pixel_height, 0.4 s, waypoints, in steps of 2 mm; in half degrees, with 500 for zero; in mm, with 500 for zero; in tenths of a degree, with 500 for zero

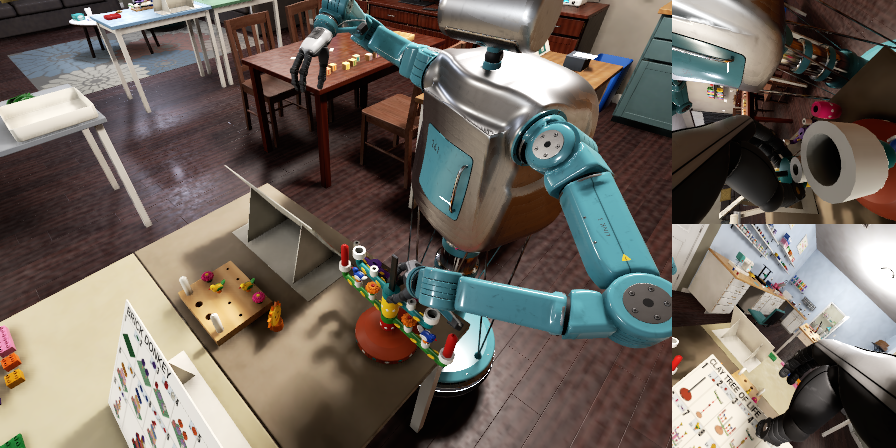R -78 373 957, -15 96 -22, -57 -26 -78, 62, tips 15 8 124, 21 85 125, 4 85 125. L 112 696 535, -52 84 18, -33 0 -94, 34, tips 15 -22 124, 22 -71 125, 3 -71 125. Base. Camera 1628, -2 67 74, 100 3 0

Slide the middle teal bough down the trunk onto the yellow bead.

R310084628500500500501t500500500i500500500m500500500 L393289466500496500485t502469490i498520494m501512496 B500500500
